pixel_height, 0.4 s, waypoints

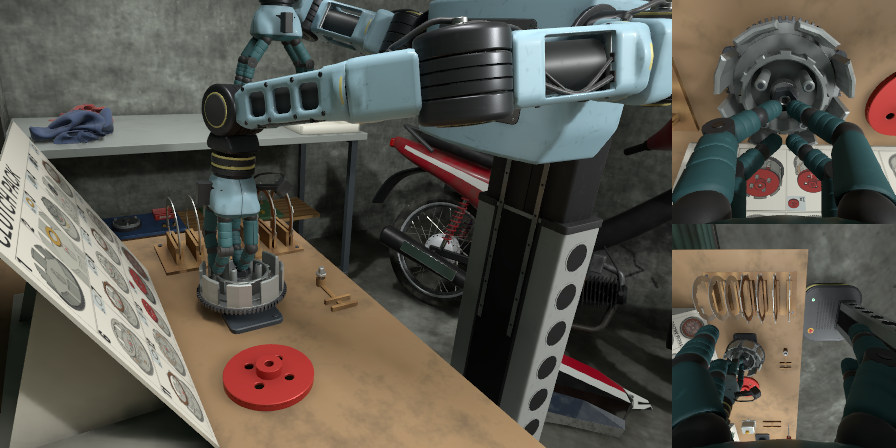R -103 90 876, 0 100 0, 87 0 49, 112, tips 19 -66 131, 19 66 131, -19 66 131, -19 -66 131. L -142 318 626, -6 100 -4, 51 0 -86, 3, tips 19 10 131, 19 -10 131, -19 -9 131, -19 10 131. Base. Camera 391, 2 37 93, 100 -6 0

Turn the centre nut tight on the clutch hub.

R275086300501501500500t500500500i500500500m500500500r500500500 L228259067500584500501t500500500i500500501m500499499r500500500 B500500500
